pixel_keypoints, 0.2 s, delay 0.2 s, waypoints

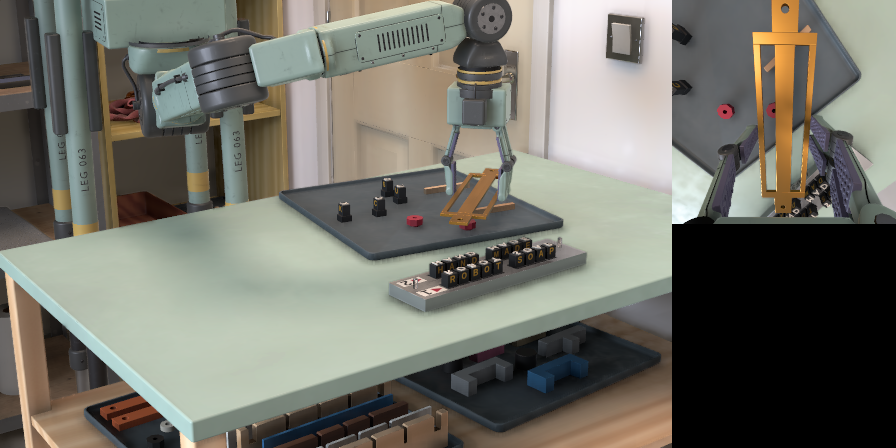R 207 -57 1637, 2 95 31, 96 7 -29, 64. Base. Camera 534, -2 -95 -31

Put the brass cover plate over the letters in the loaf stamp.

R645332467619451471667461464 B500500500
